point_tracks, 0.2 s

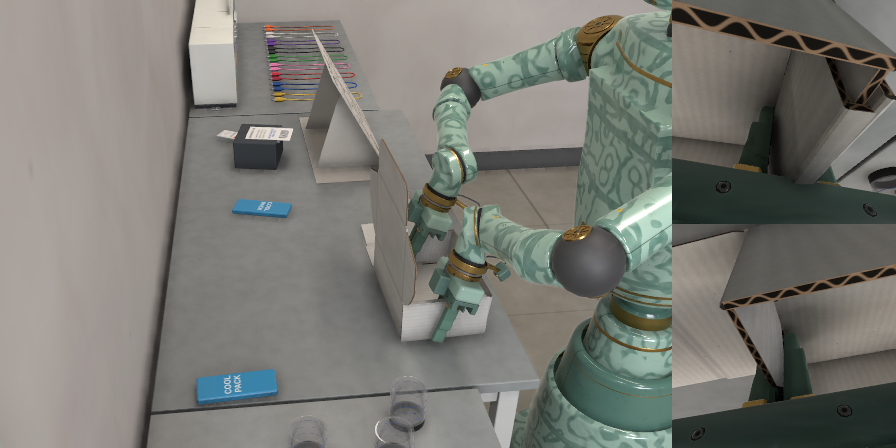R 149 61 1508, -38 83 42, 19 51 -84, 3. L 179 189 1316, -33 87 36, 19 44 -88, 20. Base. Camera 856, 1 -86 -51
0: (433.5, 203.8, 1.457)
1: (406.5, 250.1, 1.517)
2: (409.5, 256.1, 1.498)
10: (461.8, 272.3, 1.273)
11: (438.8, 335.8, 1.299)
12: (431.9, 323.3, 1.334)
base: (0.000, 0.000, 0.000)

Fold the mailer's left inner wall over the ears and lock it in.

0: (432.2, 204.1, 1.459)
1: (405.5, 250.7, 1.517)
2: (408.1, 256.1, 1.501)
10: (460.4, 272.9, 1.274)
11: (437.4, 336.4, 1.300)
12: (430.7, 323.9, 1.334)
base: (0.000, 0.000, -0.001)
